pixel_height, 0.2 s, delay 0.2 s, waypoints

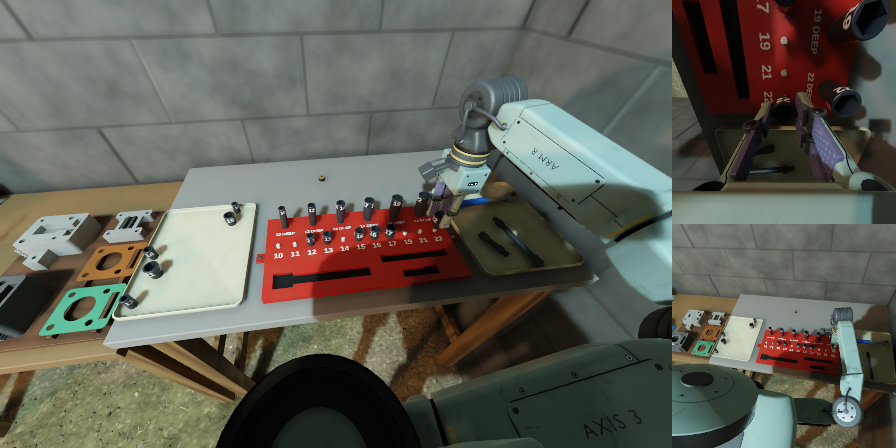R 244 390 396, 0 100 0, -13 0 99, 29. Base. Camera 459, 0 73 69, 100 0 0

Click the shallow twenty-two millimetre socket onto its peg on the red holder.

R440216064501500500472 B500500500
